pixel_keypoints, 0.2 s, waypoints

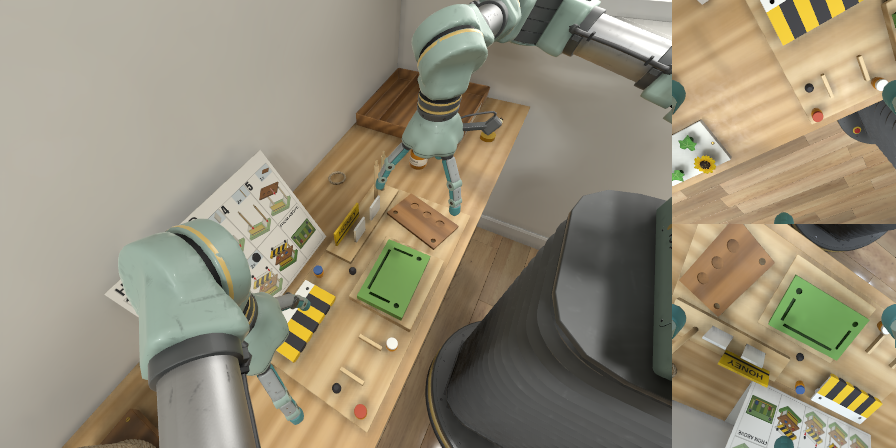R 166 -82 580, 10 59 80, -51 72 -47, 142, tips 0 -82 147, 71 41 147, -71 41 147. L -90 181 426, 10 59 80, 50 -73 47, 142, tips 0 82 147, 71 -41 147, -71 -41 147. Base. Camera 728, -10 -59 -80

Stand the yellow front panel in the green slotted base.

R596353502602394501570478501 L405649501466618501396779501 B506527480
